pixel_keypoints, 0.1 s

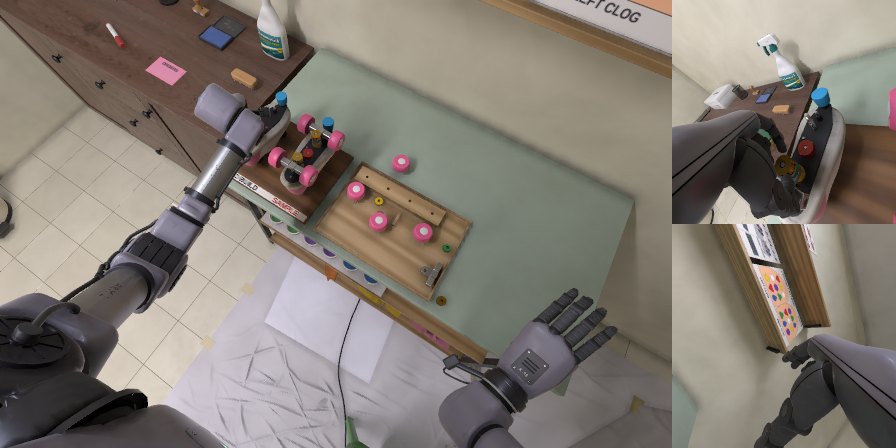R 368 165 547, 82 -18 54, 18 -82 -54, 96, tips 15 -12 123, 26 105 124, 5 106 125, -16 106 122, -40 102 103. L -234 -249 860, 2 37 93, 25 90 -36, 17, tips 16 -24 108, 23 -69 109, 5 -43 74, -11 -40 66, -27 -38 59. Base. Head 33 69. Camera 869, 0 -36 -93

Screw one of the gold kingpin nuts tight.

R683689500702679500740611500m500500500r500500500 L396308500413363503407352497t500500500i499499499m500500500r500500500l500500501 B500500500 E499500
